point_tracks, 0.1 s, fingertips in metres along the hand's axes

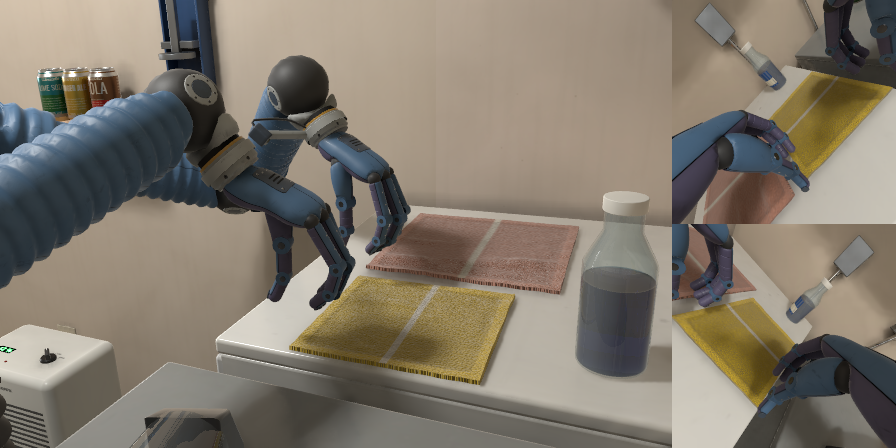R -41 75 734, 9 93 35, 96 1 -28, 41, tips 15 10 144, 23 66 142, 6 67 142, -10 68 137. L 31 24 902, 4 96 26, -84 -11 53, 38, tips 15 -13 145, 23 -65 142, 6 -67 142, -10 -68 137. Camera 371, -5 -95 -31
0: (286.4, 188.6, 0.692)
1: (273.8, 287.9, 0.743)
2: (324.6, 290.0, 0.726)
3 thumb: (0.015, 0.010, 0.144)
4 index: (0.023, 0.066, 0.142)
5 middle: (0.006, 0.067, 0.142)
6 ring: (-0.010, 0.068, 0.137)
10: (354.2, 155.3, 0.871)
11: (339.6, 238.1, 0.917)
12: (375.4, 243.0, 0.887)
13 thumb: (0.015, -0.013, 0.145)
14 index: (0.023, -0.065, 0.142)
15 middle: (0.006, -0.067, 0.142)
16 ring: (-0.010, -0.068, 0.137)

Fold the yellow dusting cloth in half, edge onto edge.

0: (286.8, 206.6, 0.705)
1: (276.3, 302.9, 0.755)
2: (322.3, 305.1, 0.740)
3 thumb: (0.015, 0.015, 0.144)
5 middle: (0.006, 0.066, 0.142)
10: (354.1, 167.1, 0.875)
11: (340.4, 249.2, 0.920)
12: (374.3, 254.3, 0.891)
13 thumb: (0.015, -0.016, 0.145)
14 index: (0.023, -0.064, 0.142)
15 middle: (0.006, -0.066, 0.142)
